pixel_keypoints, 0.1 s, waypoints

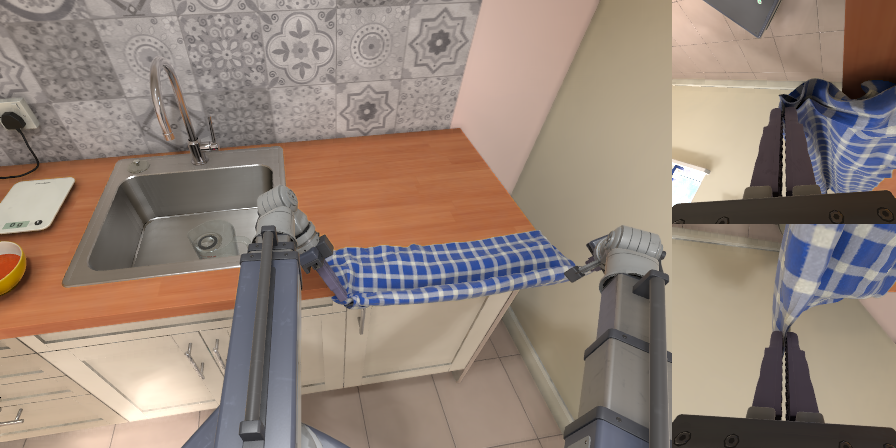R 588 94 825, 36 23 90, -32 -88 35, 3. L 11 149 771, 51 78 37, 3 -44 90, 2. Camera 1610, 0 -70 -72

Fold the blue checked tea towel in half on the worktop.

R771547499758567498750550501 L474538498504597495504605502
